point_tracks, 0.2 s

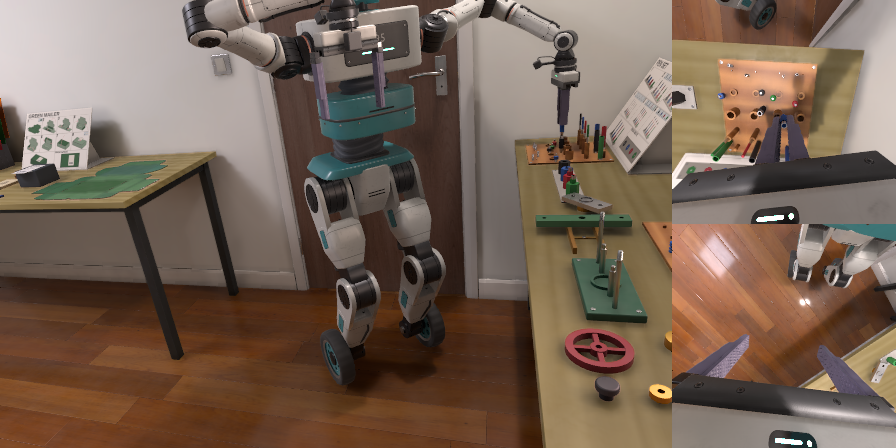R 39 -261 1094, 13 91 39, 90 -27 34, 128. L 773 -353 1664, 13 91 38, 10 -40 91, 12. Base. Camera 1264, -13 -91 -39
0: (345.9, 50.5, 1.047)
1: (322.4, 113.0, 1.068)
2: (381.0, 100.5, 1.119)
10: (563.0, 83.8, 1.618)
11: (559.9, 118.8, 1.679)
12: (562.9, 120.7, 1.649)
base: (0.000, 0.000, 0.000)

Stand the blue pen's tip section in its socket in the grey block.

0: (345.7, 50.5, 1.047)
1: (322.3, 113.1, 1.068)
2: (380.9, 100.5, 1.119)
10: (564.2, 69.5, 1.585)
11: (561.3, 106.1, 1.640)
12: (563.1, 107.2, 1.622)
